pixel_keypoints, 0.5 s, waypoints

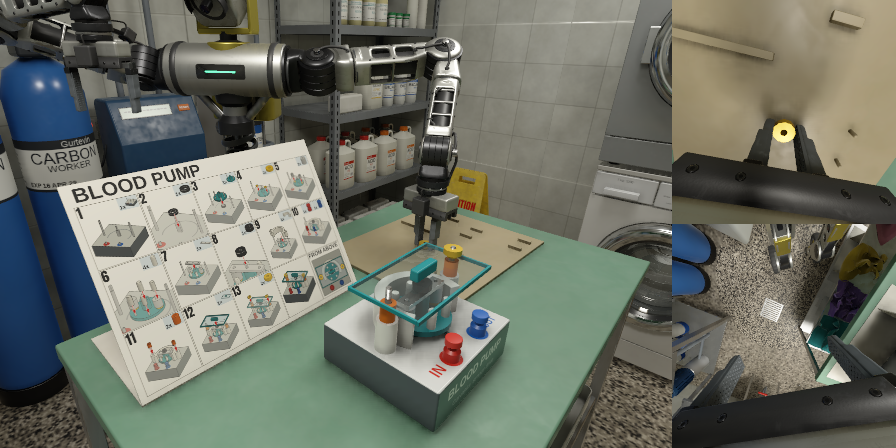R -463 -240 854, -1 92 40, 99 6 -11, 110. L 203 41 954, -2 92 40, 68 30 -66, 27. Base. Camera 440, 1 -92 -40

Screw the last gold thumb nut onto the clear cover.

R260227500 L596407471594487481588483463 B500500500
